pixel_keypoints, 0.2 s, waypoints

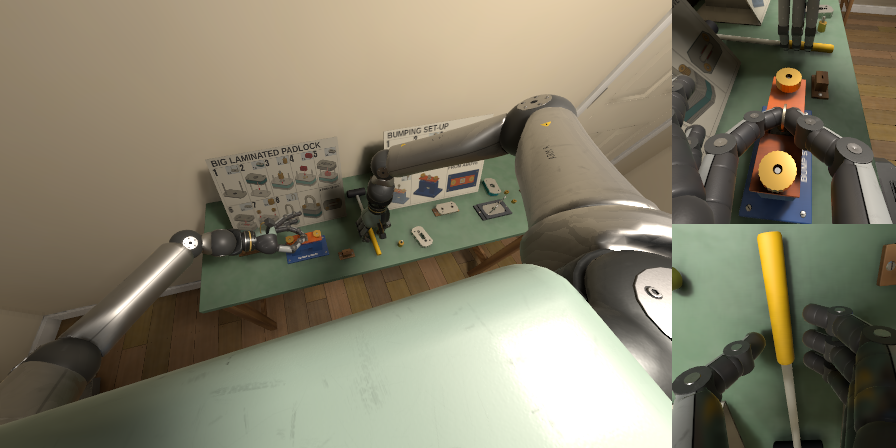R 133 32 819, 3 56 83, -98 19 -9, 31, tips 0 -25 145, 23 24 147, 0 24 147, -23 24 147. L -113 42 730, 86 -4 51, 31 83 -46, 0, tips 0 7 144, 23 -77 145, 0 -6 146, -23 -78 145. Base. Head -16 58. Camera 1599, 0 -52 -85

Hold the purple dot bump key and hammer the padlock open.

R541488500541511506530515506t500505499i500497500m500499500r500498500 L427522500t500480488m500530481r500500500 B500500500 E501500
